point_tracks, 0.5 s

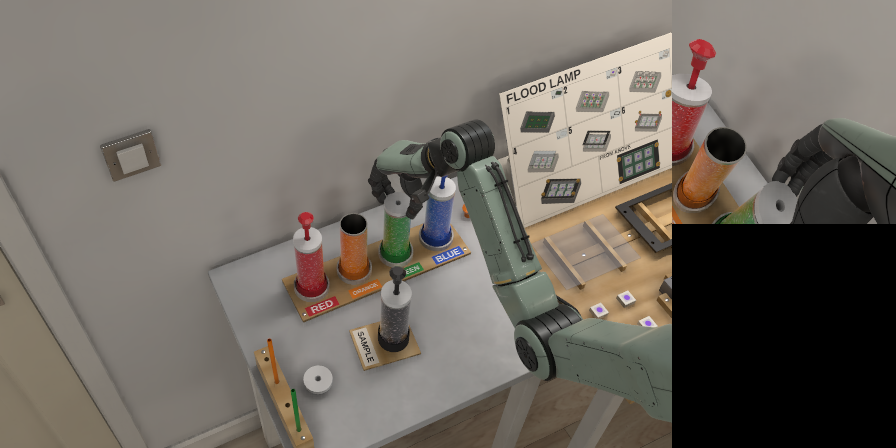R 117 -45 1507, 2 61 79, -71 -55 44, 44, tips 20 20 149, 31 84 150, 8 83 150, -14 52 67. Camera 1339, -2 -61 -79
0: (398.8, 157.1, 1.412)
1: (408.7, 208.7, 1.493)
2: (383.7, 190.7, 1.521)
3: (0.020, 0.020, 0.149)
4: (0.031, 0.084, 0.150)
5: (0.008, 0.083, 0.150)
6: (-0.014, 0.052, 0.067)

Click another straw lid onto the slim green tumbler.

0: (399.2, 164.0, 1.424)
1: (405.9, 212.7, 1.508)
2: (387.2, 199.1, 1.530)
3: (0.023, 0.057, 0.139)
4: (0.029, 0.066, 0.145)
5: (0.008, 0.066, 0.143)
6: (-0.014, 0.052, 0.068)
